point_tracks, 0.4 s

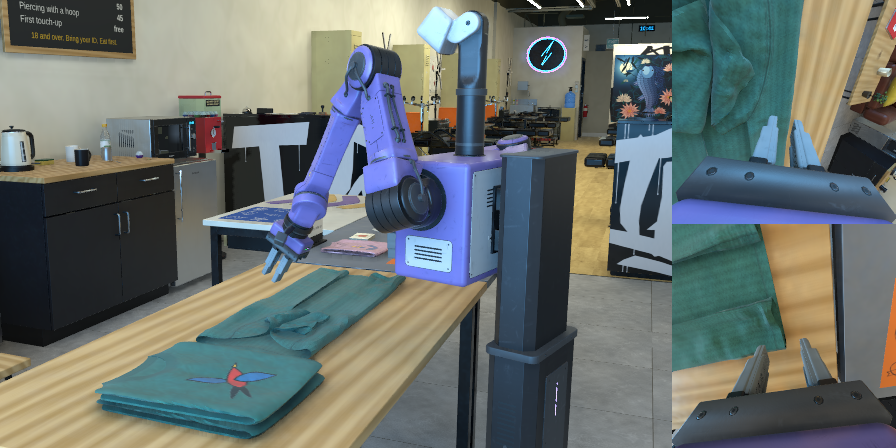R 172 80 2100, 0 98 18, 42 -17 89, 44. L -149 115 1749, -44 80 40, -75 -57 32, 21. Base. Camera 1346, 0 -98 -18
0: (396.0, 209.5, 2.079)
1: (391.4, 253.5, 2.072)
2: (399.3, 248.9, 2.129)
10: (293.1, 231.2, 1.701)
11: (265.7, 266.7, 1.755)
12: (278.2, 276.9, 1.742)
base: (0.000, 0.000, 0.000)

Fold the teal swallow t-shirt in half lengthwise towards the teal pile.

0: (385.1, 210.0, 2.067)
1: (380.9, 254.2, 2.060)
2: (387.7, 249.6, 2.119)
10: (293.4, 230.5, 1.705)
11: (266.3, 265.8, 1.760)
12: (278.7, 276.1, 1.747)
base: (0.000, 0.000, -0.058)
